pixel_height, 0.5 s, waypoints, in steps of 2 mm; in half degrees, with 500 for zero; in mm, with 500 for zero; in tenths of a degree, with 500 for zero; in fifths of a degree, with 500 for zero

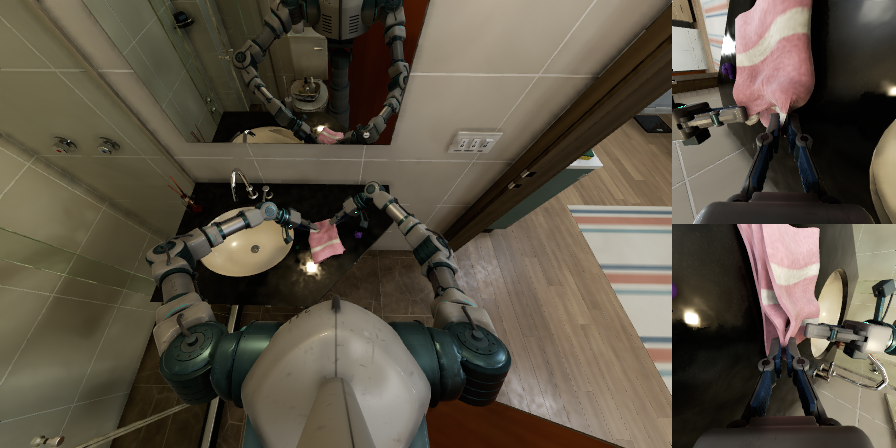R -8 848 458, -73 62 -28, -58 -79 -21, 5. L -102 859 436, 71 70 5, -70 71 -4, 9. Base. Head 0 62. Camera 1771, 0 88 47, 100 0 0

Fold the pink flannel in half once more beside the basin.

R334219464497502508495 L311227456500500500496 B500500500 E500500
